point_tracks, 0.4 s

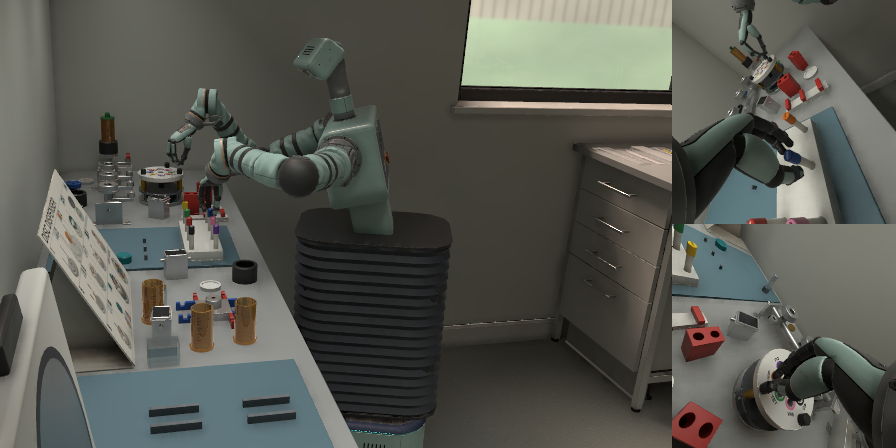R -474 -190 2268, -7 94 33, -81 14 -57, 0, tips 14 34 104, 18 46 105, 4 44 104. L -331 -38 1969, -7 94 32, 65 29 -71, 26, tips 13 -20 105, 20 -59 106, 5 -58 105. Base. Camera 713, 6 -94 -32
0: (178.9, 121.5, 2.229)
1: (182.0, 160.2, 2.273)
2: (175.9, 160.8, 2.262)
3: (0.014, 0.034, 0.104)
4: (0.018, 0.046, 0.105)
5: (0.004, 0.044, 0.104)
10: (210.2, 164.6, 1.931)
11: (214.3, 211.1, 1.953)
12: (205.1, 206.4, 1.986)
13: (0.013, -0.020, 0.105)
14: (0.020, -0.059, 0.106)
15: (0.005, -0.058, 0.105)
base: (0.000, 0.000, 0.000)

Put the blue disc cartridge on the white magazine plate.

0: (178.6, 121.7, 2.229)
1: (181.8, 160.4, 2.274)
2: (175.6, 161.0, 2.262)
4: (0.017, 0.045, 0.104)
10: (209.8, 164.8, 1.931)
11: (213.2, 211.0, 1.956)
12: (205.5, 207.0, 1.983)
13: (0.013, -0.025, 0.105)
14: (0.020, -0.054, 0.106)
15: (0.005, -0.055, 0.105)
